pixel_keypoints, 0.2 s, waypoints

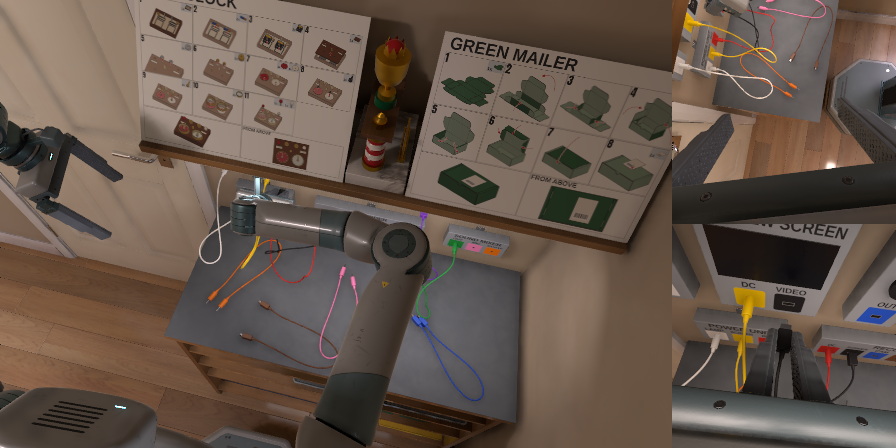R -146 -77 1227, 14 -23 96, 97 22 -9, 17. L -454 -40 937, 39 45 80, 8 85 -52, 128. Base. Camera 1285, 4 -52 -85

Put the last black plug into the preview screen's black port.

R433461507442447506448449507 L222420500267518498280422501 B500500500
